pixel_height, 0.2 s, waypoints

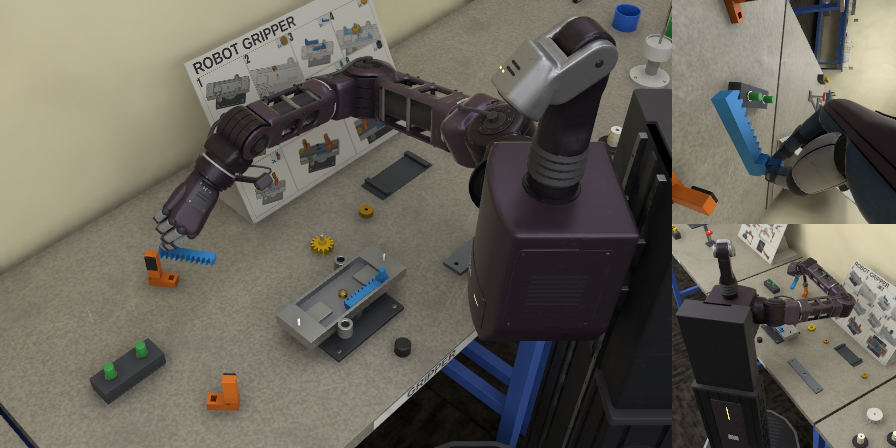R -253 909 900, -67 74 9, -13 1 -99, 0, tips 13 32 104, 14 48 106, 6 38 52, -8 35 47, -18 35 43. Base. Camera 1046, 0 70 72, 100 0 0

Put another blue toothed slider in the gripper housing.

R192244136499479500500t501510497i501490496m500500500r500499501l500500500
